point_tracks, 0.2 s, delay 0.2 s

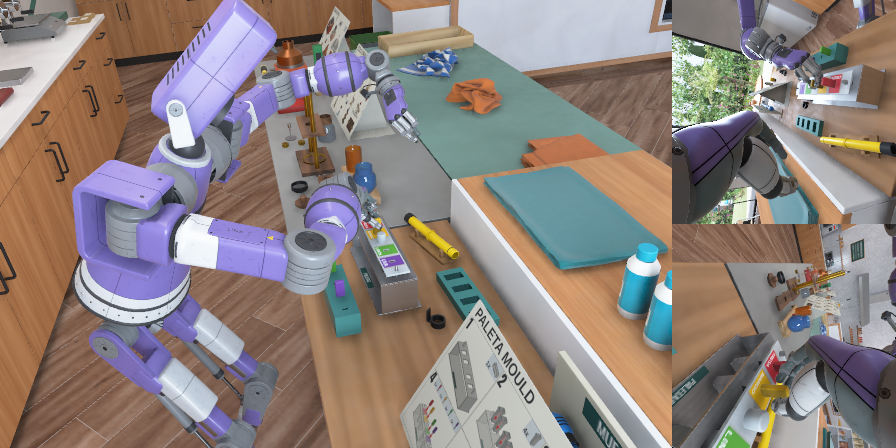R 100 -6 1466, 66 57 50, -22 -49 85, 21, tips 14 29 124, 23 65 125, 6 65 125, -10 41 64. L 215 -242 1557, 68 68 25, 23 -53 82, 16, tips 15 -25 125, 15 -69 125, 6 -43 74, -10 -40 66. Base. Camera 926, -8 -85 -53
0: (343.6, 192.9, 1.406)
1: (376.4, 224.5, 1.449)
2: (371.9, 216.8, 1.483)
3: (0.014, 0.029, 0.124)
4: (0.023, 0.065, 0.125)
5: (0.006, 0.065, 0.125)
6: (-0.010, 0.041, 0.064)
10: (384.7, 101.5, 1.527)
11: (414.8, 131.4, 1.572)
12: (413.2, 136.8, 1.542)
13: (0.015, -0.025, 0.125)
14: (0.015, -0.069, 0.125)
15: (0.006, -0.043, 0.074)
16: (-0.010, -0.040, 0.066)
base: (0.000, 0.000, 0.000)

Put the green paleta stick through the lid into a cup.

0: (343.0, 187.5, 1.398)
1: (376.0, 219.5, 1.441)
2: (371.5, 211.9, 1.475)
3: (0.015, 0.029, 0.124)
4: (0.023, 0.064, 0.125)
6: (-0.010, 0.041, 0.065)
10: (384.7, 101.5, 1.527)
11: (414.8, 131.4, 1.571)
12: (413.2, 136.7, 1.542)
15: (0.006, -0.043, 0.075)
16: (-0.010, -0.040, 0.065)
